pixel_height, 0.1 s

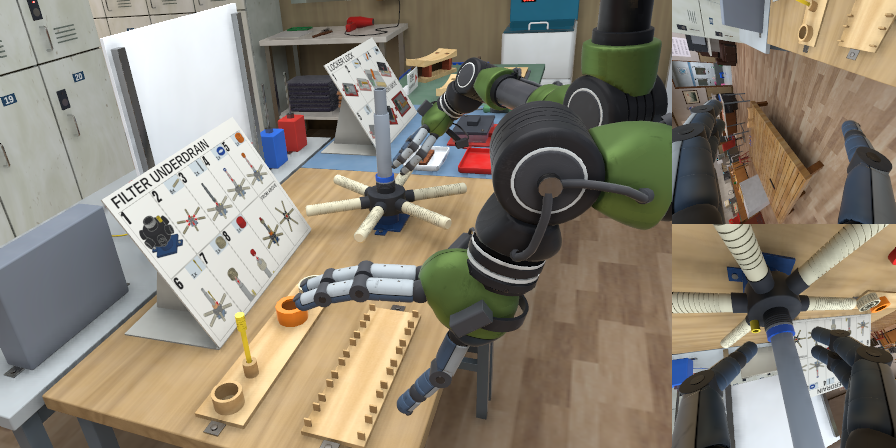R 96 446 1145, -71 69 -12, 0 -17 -99, 59, tips 0 -39 146, 12 38 146, -12 38 147. L -7 344 418, -81 56 17, 55 83 -12, 126, tips 0 75 145, 12 -74 147, -12 -74 147. Base. Camera 590, -4 45 89, 100 10 0

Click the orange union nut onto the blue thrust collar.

R406170142496489493501t500500500i500500500m500500500 Li500500500m500500500 B500500500
